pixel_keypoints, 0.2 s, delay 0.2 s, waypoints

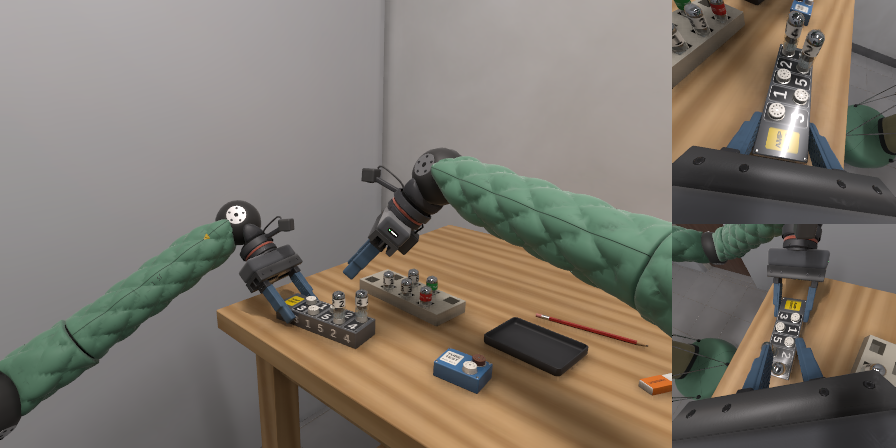R 31 71 792, -63 69 35, 21 -29 94, 33. L -65 155 862, 61 76 -24, -60 24 -76, 60. Camera 417, -1 -96 -29

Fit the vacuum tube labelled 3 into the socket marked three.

R566497482518563544537552520 L429556501452642506476621497
